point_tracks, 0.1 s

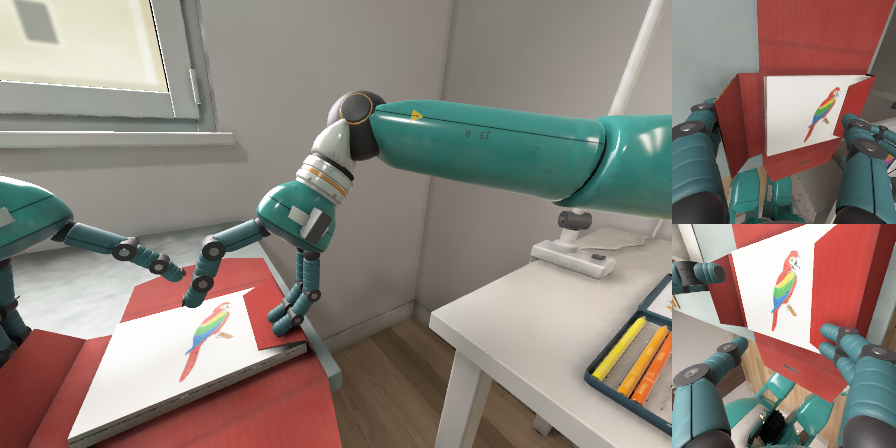R -100 90 261, -54 84 -2, 69 46 56, 80, tips 0 -50 146, 12 48 146, -12 48 146. L -254 93 260, 34 82 47, 81 -51 30, 126, tips 0 75 146, 12 -75 146, -12 -75 146. Base. Head 0 20. Camera 970, 0 -94 -34
0: (302.5, 212.8, 0.264)
1: (196.0, 291.8, 0.234)
2: (280.4, 316.6, 0.289)
3: (0.000, -0.050, 0.146)
4: (0.012, 0.048, 0.146)
5: (-0.012, 0.048, 0.146)
10: (-12.6, 216.8, 0.203)
11: (169.0, 270.4, 0.281)
12: (19.3, 353.8, 0.238)
13: (0.000, 0.075, 0.146)
14: (0.012, -0.075, 0.146)
15: (-0.012, -0.075, 0.146)
base: (0.000, 0.000, 0.000)
head: (0.002, 0.348)

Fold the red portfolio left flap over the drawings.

0: (304.0, 217.5, 0.267)
1: (193.9, 294.3, 0.234)
2: (284.4, 320.8, 0.294)
3: (0.000, -0.049, 0.146)
4: (0.012, 0.058, 0.146)
5: (-0.012, 0.055, 0.146)
10: (7.4, 197.3, 0.206)
11: (182.2, 255.6, 0.284)
12: (36.7, 335.8, 0.240)
14: (0.012, -0.072, 0.147)
15: (-0.012, -0.073, 0.148)
